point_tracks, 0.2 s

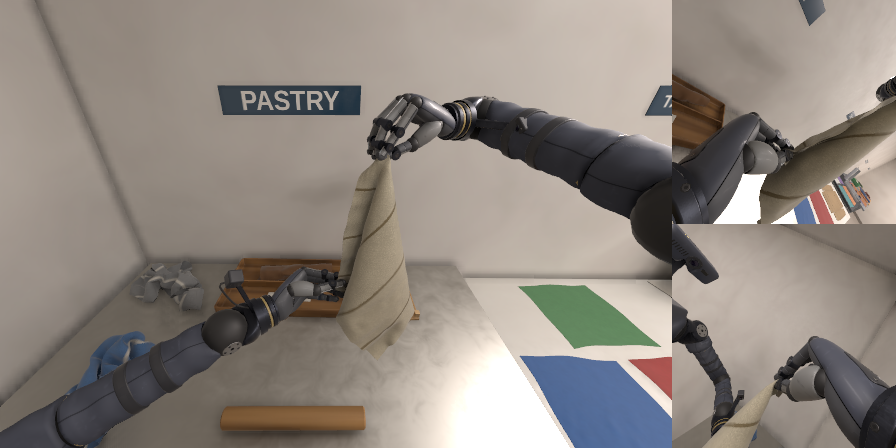R 71 -109 400, -72 70 1, -56 -57 -60, 0, tips 15 40 125, 20 49 125, 8 48 126, -12 47 122, -27 49 110. L 9 121 523, 100 1 -1, -1 48 -88, 0, tips 17 -48 123, 22 -57 127, 3 -45 124, -13 -47 122, -27 -49 110. Base. Head 0 29. Camera 1507, 0 -88 -48
0: (437.8, 97.4, 0.399)
1: (384.4, 156.8, 0.406)
2: (378.5, 147.3, 0.394)
3: (0.015, 0.040, 0.125)
4: (0.020, 0.049, 0.125)
5: (0.008, 0.048, 0.126)
6: (-0.012, 0.047, 0.122)
7: (-0.027, 0.049, 0.110)
10: (279.8, 282.5, 0.524)
11: (339.3, 286.7, 0.514)
12: (339.3, 279.9, 0.532)
13: (0.017, -0.048, 0.123)
14: (0.022, -0.057, 0.127)
15: (0.003, -0.045, 0.124)
16: (-0.013, -0.047, 0.122)
17: (-0.027, -0.049, 0.110)
base: (0.000, 0.000, 0.000)
head: (0.001, 0.498)

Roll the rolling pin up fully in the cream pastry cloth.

0: (437.2, 97.8, 0.398)
1: (383.8, 157.3, 0.406)
2: (377.9, 147.8, 0.394)
3: (0.019, 0.071, 0.110)
4: (0.019, 0.032, 0.117)
5: (0.005, 0.038, 0.120)
6: (-0.012, 0.048, 0.122)
7: (-0.028, 0.049, 0.110)
10: (278.1, 281.8, 0.524)
11: (337.6, 286.4, 0.514)
12: (337.7, 279.6, 0.531)
13: (0.019, -0.072, 0.109)
14: (0.019, -0.034, 0.117)
15: (0.005, -0.039, 0.120)
17: (-0.027, -0.050, 0.110)
